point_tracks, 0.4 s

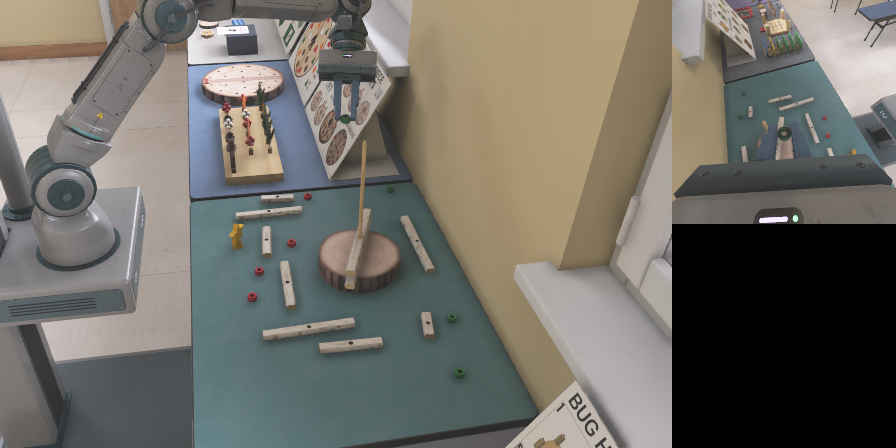R 19 -212 1224, -4 99 -16, -100 -4 1, 19. Camera 910, 2 -81 -59
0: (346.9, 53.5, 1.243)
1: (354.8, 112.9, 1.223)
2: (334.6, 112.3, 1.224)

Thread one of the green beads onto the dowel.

0: (352.5, 55.6, 1.245)
1: (358.8, 115.0, 1.226)
2: (343.2, 114.5, 1.226)
